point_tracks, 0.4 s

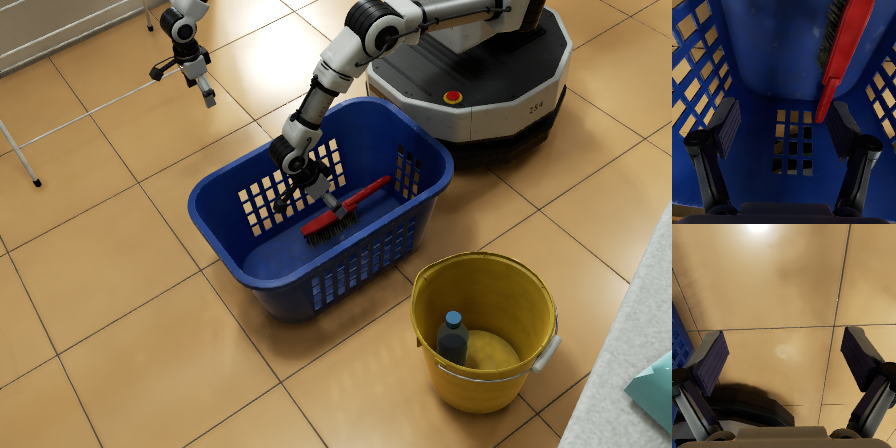R -349 -334 1836, 11 62 77, -56 -60 56, 96. L -12 -49 1664, 40 45 80, -56 -57 60, 76. Camera 1467, -11 -63 -77
0: (188.5, 57.5, 1.744)
1: (211.3, 106.0, 1.804)
2: (190.9, 83.7, 1.869)
10: (307.9, 176.4, 1.569)
11: (319.0, 190.9, 1.693)
12: (341.5, 213.5, 1.635)

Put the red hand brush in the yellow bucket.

10: (292.3, 181.1, 1.651)
11: (305.5, 192.1, 1.776)
12: (326.7, 213.9, 1.719)
